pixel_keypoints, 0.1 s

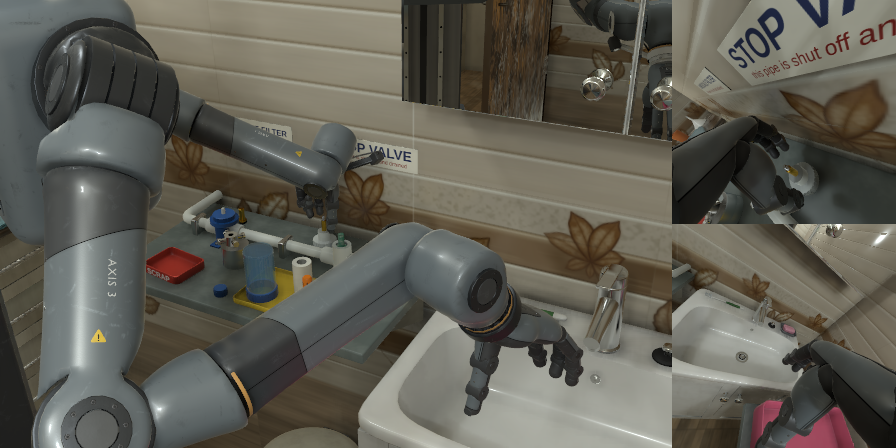R 200 180 913, 4 87 49, 82 -31 48, 96, tips 17 -13 122, 29 106 123, 6 107 125, -18 107 121. L -26 -13 1598, 5 87 49, 43 42 -80, 57, tips 16 -10 124, 27 -83 125, 6 -83 124, -13 -41 64. Base. Camera 819, -5 -88 -48

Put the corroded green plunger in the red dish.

R681604500 L483385485494482482480456487t500500500i500501500m500500500r500500502 B500500500
